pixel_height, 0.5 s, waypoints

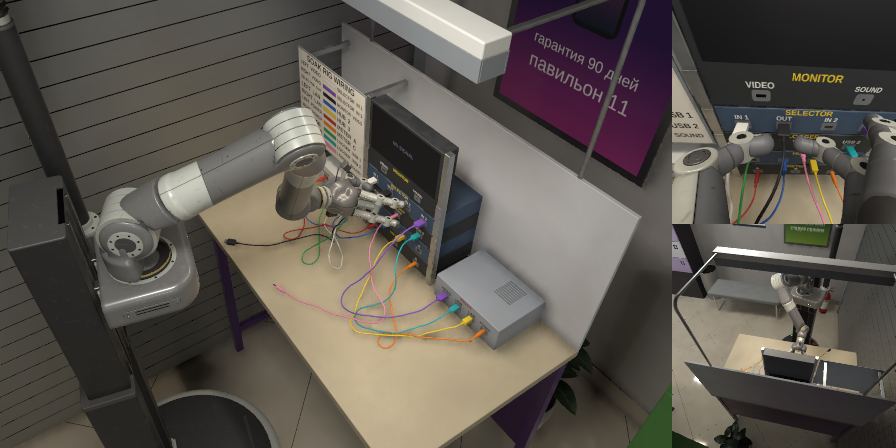R 109 1102 1298, 80 33 50, 53 0 -85, 23, tips 0 -24 158, 30 108 169, 0 22 160, -30 112 167. Camera 1338, 0 69 73, 100 0 0

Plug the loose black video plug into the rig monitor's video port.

R348193242494466504501t500500500i500516489m500501500r500512490
